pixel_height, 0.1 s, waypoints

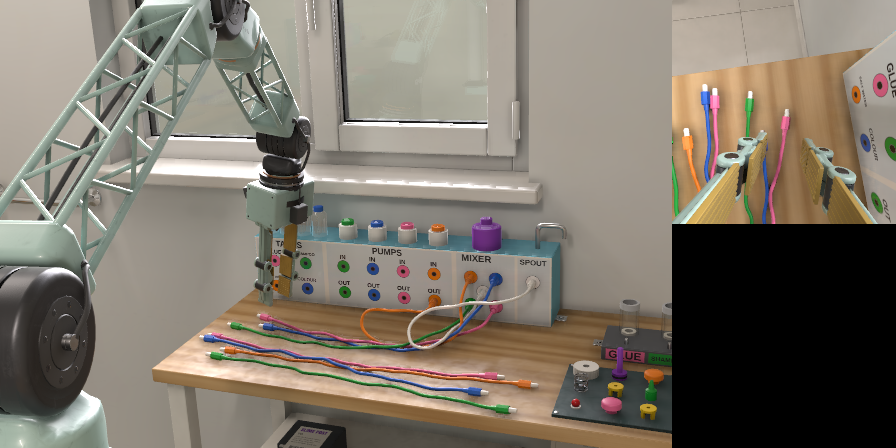R -166 679 1778, -13 99 11, 63 0 78, 47. Camera 761, -2 29 96, 100 6 0

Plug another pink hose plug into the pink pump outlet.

R271299053501501500475
